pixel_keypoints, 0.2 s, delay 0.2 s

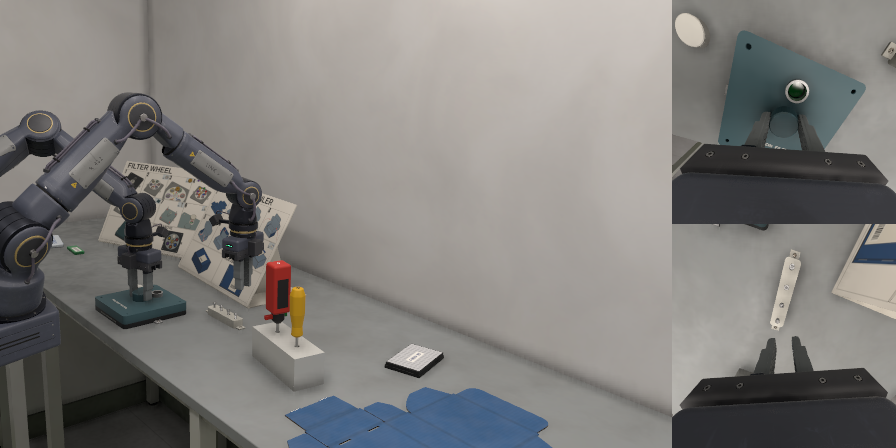R -226 143 1657, -4 97 24, 46 -20 87, 22. L -498 177 1737, -4 97 24, 85 16 -50, 39. Base. Camera 651, 4 -97 -24

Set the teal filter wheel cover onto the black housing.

R407515500 L304535500316607498296597502 B500500500
